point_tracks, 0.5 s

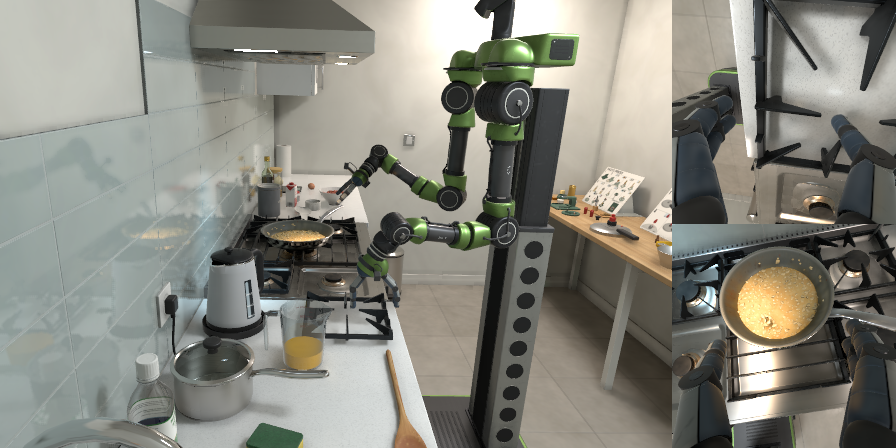R 16 -107 1932, -69 68 25, 7 -28 96, 126, tips 0 -75 146, 12 74 147, -12 74 147. L 113 230 1383, 6 96 29, -100 6 2, 109, tips 0 63 146, 12 -63 147, -12 -62 147. Base. Camera 685, 3 -96 -29
0: (359.3, 176.2, 1.902)
1: (337.8, 201.1, 1.862)
2: (339.9, 192.9, 2.001)
3: (0.000, -0.075, 0.146)
4: (0.012, 0.074, 0.147)
5: (-0.012, 0.074, 0.147)
10: (371.7, 263.3, 1.349)
11: (351.6, 302.5, 1.384)
12: (395.2, 300.0, 1.382)
13: (0.000, 0.063, 0.146)
14: (0.012, -0.063, 0.147)
15: (-0.012, -0.062, 0.147)
base: (0.000, 0.000, 0.000)

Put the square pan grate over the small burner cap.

0: (359.3, 176.3, 1.901)
1: (337.8, 201.2, 1.861)
2: (339.9, 192.9, 2.001)
10: (371.1, 277.9, 1.362)
11: (352.9, 316.2, 1.398)
12: (392.4, 314.1, 1.395)
13: (0.000, 0.055, 0.146)
14: (0.012, -0.057, 0.147)
15: (-0.012, -0.056, 0.147)
